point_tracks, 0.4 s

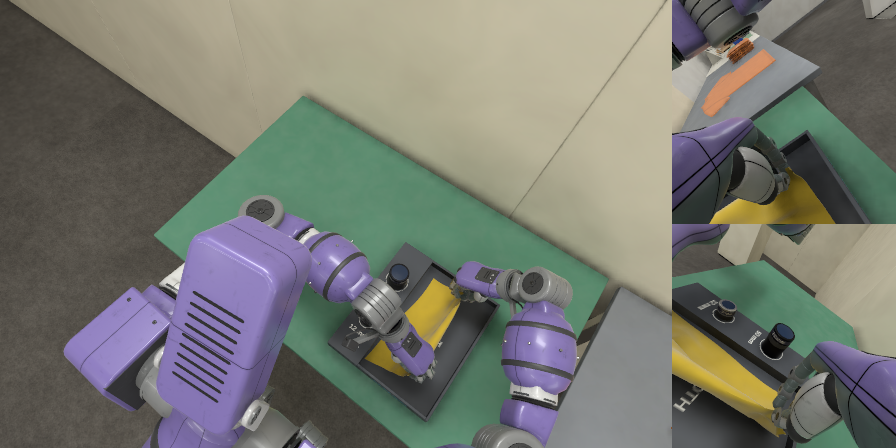R 287 160 986, 1 46 89, -79 -55 29, 0, tips 17 43 122, 21 56 124, 4 43 124, -12 47 121. L 146 300 929, 0 46 89, -79 -55 28, 0, tips 16 -58 119, 20 -69 125, 4 -70 124, -13 -67 121. Base. Camera 1041, -1 -46 -89
0: (477.1, 275.5, 0.880)
1: (466.1, 296.8, 0.984)
2: (458.3, 291.5, 0.989)
3: (0.017, 0.043, 0.122)
4: (0.021, 0.056, 0.124)
5: (0.004, 0.043, 0.124)
6: (-0.012, 0.047, 0.121)
10: (412.7, 353.6, 0.822)
11: (400.1, 361.3, 0.932)
12: (407.9, 367.4, 0.926)
13: (0.016, -0.058, 0.119)
14: (0.020, -0.069, 0.125)
15: (0.004, -0.070, 0.124)
16: (-0.013, -0.067, 0.121)
base: (0.000, 0.000, 0.000)

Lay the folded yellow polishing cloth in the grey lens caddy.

0: (484.7, 292.4, 0.911)
1: (473.3, 311.5, 1.014)
2: (465.8, 306.3, 1.020)
3: (0.017, 0.056, 0.116)
4: (0.020, 0.046, 0.120)
5: (0.004, 0.040, 0.122)
10: (427.4, 371.2, 0.844)
11: (413.7, 376.7, 0.954)
12: (421.5, 382.7, 0.948)
13: (0.017, -0.064, 0.115)
14: (0.020, -0.059, 0.122)
15: (0.004, -0.068, 0.123)
16: (-0.013, -0.068, 0.121)
